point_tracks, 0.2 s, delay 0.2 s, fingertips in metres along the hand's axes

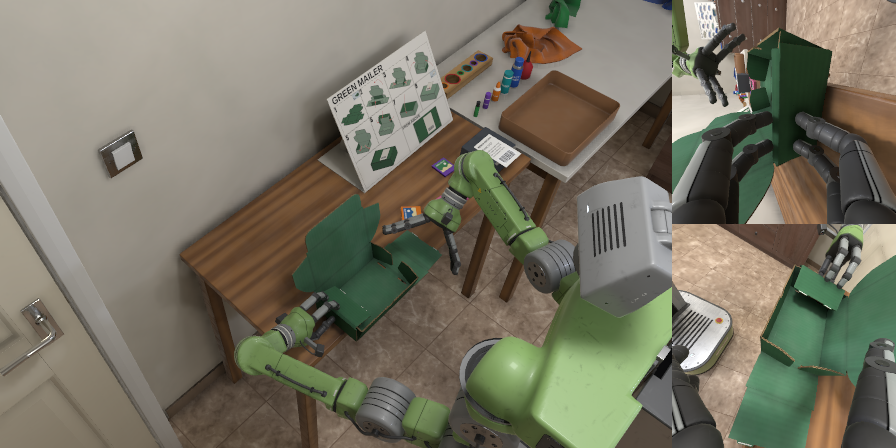R 202 73 1594, -52 83 21, -85 -52 -5, 126, tips 18 -101 127, 18 98 133, -18 98 133, -18 -102 129. L -21 206 1541, 60 -29 74, -28 80 53, 24, tips 19 20 147, 18 -20 146, -18 -20 146, -18 19 147. Base. Camera 2182, 0 -61 -79
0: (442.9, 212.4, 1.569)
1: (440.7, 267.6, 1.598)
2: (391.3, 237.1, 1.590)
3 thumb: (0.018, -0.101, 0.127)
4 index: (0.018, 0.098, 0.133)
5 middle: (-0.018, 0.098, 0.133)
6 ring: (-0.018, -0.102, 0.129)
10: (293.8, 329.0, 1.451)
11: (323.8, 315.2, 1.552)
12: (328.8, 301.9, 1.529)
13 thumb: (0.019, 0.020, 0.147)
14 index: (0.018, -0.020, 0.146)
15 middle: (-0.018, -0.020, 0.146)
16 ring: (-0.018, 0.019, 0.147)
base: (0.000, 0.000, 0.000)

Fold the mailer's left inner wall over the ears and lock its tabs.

0: (449.0, 213.5, 1.618)
1: (444.3, 268.9, 1.609)
2: (397.6, 234.6, 1.636)
3 thumb: (0.018, -0.100, 0.128)
4 index: (0.018, 0.102, 0.129)
5 middle: (-0.018, 0.103, 0.128)
6 ring: (-0.018, -0.102, 0.128)
10: (294.5, 329.5, 1.455)
11: (325.3, 313.8, 1.552)
12: (328.6, 305.0, 1.537)
13 thumb: (0.019, 0.019, 0.147)
14 index: (0.018, -0.013, 0.144)
15 middle: (-0.018, -0.012, 0.144)
16 ring: (-0.018, 0.022, 0.148)
